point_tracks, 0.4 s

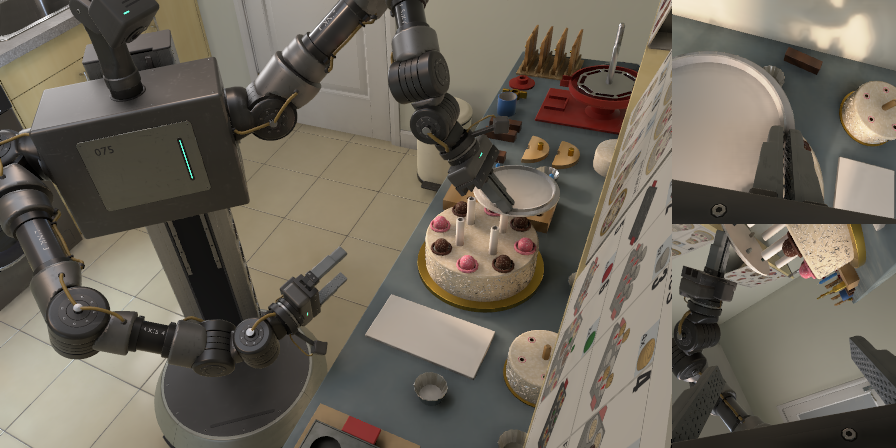R 6 83 1109, 71 -62 32, 2 47 88, 110. L 311 -38 1067, 66 71 24, -46 63 -62, 4. Base. Camera 1758, -10 -74 -66
0: (292.0, 309.0, 1.071)
1: (338.0, 252.3, 1.052)
2: (338.8, 279.8, 1.167)
10: (464.6, 153.8, 1.039)
11: (502.6, 206.2, 1.060)
12: (506.2, 198.3, 1.075)
base: (0.000, 0.000, 0.000)

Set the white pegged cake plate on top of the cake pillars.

0: (292.1, 309.0, 1.071)
1: (338.2, 252.3, 1.052)
2: (338.9, 279.8, 1.167)
10: (432.4, 164.2, 1.036)
11: (470.4, 216.5, 1.059)
12: (473.9, 209.7, 1.072)
